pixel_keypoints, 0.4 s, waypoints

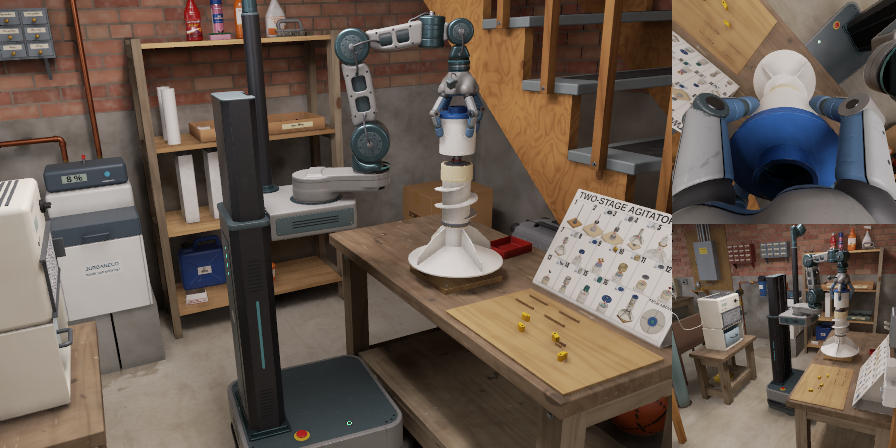R 344 -267 1628, 5 95 31, -37 -27 89, 93, tips 0 -55 157, 57 0 158, 0 57 158, -56 0 157. Base. Camera 712, -5 -95 -31

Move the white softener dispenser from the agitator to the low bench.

R621262489630331493610326486t500519496i468500493m500468493r531500493 B500500500
